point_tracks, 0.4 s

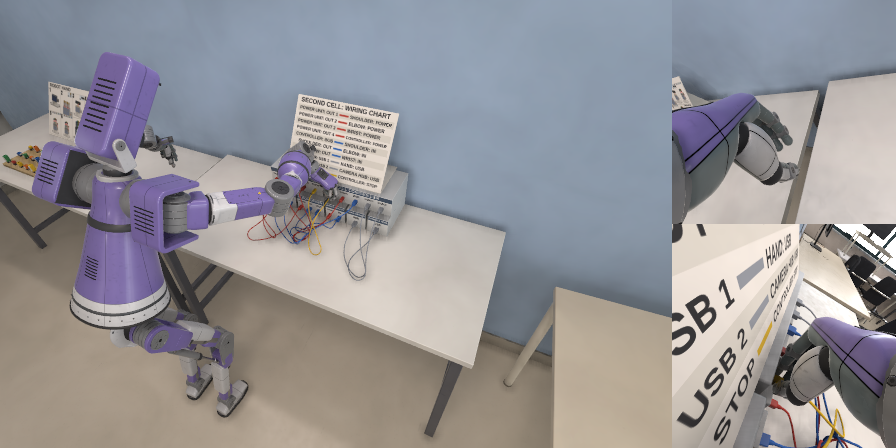R -22 -114 1546, 8 67 74, 86 32 -39, 4, tips 14 34 124, 25 54 127, 6 53 125, -10 42 57. L -696 -267 1638, 12 69 72, 22 69 -69, 25, tips 15 -27 125, 23 -67 126, 6 -67 125, -10 -40 66. Base. Camera 1113, -3 -72 -69
0: (326.5, 172.2, 1.457)
1: (327.0, 194.0, 1.550)
2: (332.1, 195.7, 1.541)
3: (0.014, 0.034, 0.124)
4: (0.025, 0.054, 0.127)
5: (0.006, 0.053, 0.125)
6: (-0.010, 0.042, 0.057)
10: (159.7, 136.8, 1.552)
11: (171.9, 163.6, 1.622)
12: (172.7, 157.6, 1.653)
13: (0.015, -0.027, 0.125)
14: (0.023, -0.067, 0.126)
15: (0.006, -0.067, 0.125)
16: (-0.010, -0.040, 0.066)
base: (0.000, 0.000, 0.000)

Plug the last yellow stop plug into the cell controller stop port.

0: (325.7, 170.5, 1.463)
1: (326.7, 192.1, 1.557)
2: (330.9, 193.6, 1.550)
3: (0.019, 0.067, 0.109)
4: (0.019, 0.033, 0.117)
5: (0.005, 0.036, 0.116)
6: (-0.010, 0.042, 0.056)
10: (160.0, 136.8, 1.554)
11: (172.2, 163.6, 1.624)
12: (173.0, 157.6, 1.655)
13: (0.015, -0.026, 0.125)
